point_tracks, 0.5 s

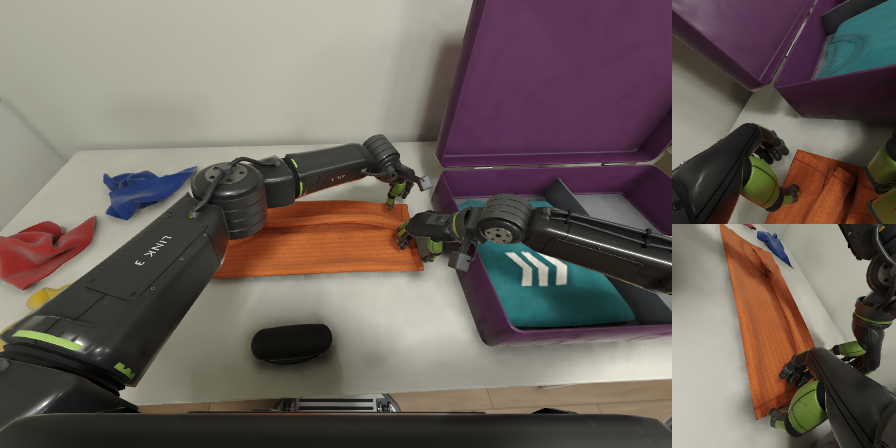R 188 64 600, 2 60 80, -75 -52 41, 43, tips 15 18 124, 21 76 125, 4 76 125, -13 77 121, -27 79 109. L 169 -68 700, 1 63 78, -67 58 -46, 44, tips 15 -17 125, 21 -76 125, 4 -76 126, -12 -77 122, -28 -79 109. Base. Head 0 52. Camera 560, 0 -62 -79
0: (427.9, 218.9, 0.504)
1: (426.0, 257.8, 0.587)
2: (402.7, 242.7, 0.613)
3: (0.015, 0.018, 0.124)
4: (0.021, 0.076, 0.125)
5: (0.004, 0.076, 0.125)
6: (-0.013, 0.077, 0.121)
7: (-0.027, 0.079, 0.109)
10: (404.8, 163.5, 0.606)
11: (389.3, 204.9, 0.685)
12: (402.1, 192.5, 0.715)
13: (0.015, -0.017, 0.125)
14: (0.021, -0.076, 0.125)
15: (0.004, -0.076, 0.126)
16: (-0.012, -0.077, 0.122)
17: (-0.028, -0.079, 0.109)
base: (0.000, 0.000, 0.000)
head: (0.001, 0.906)

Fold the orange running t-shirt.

0: (427.5, 220.4, 0.507)
1: (425.7, 259.0, 0.589)
2: (402.4, 243.9, 0.615)
10: (408.9, 166.6, 0.613)
11: (393.0, 207.0, 0.693)
12: (405.5, 194.6, 0.722)
14: (0.021, -0.076, 0.126)
head: (-0.001, 0.907)
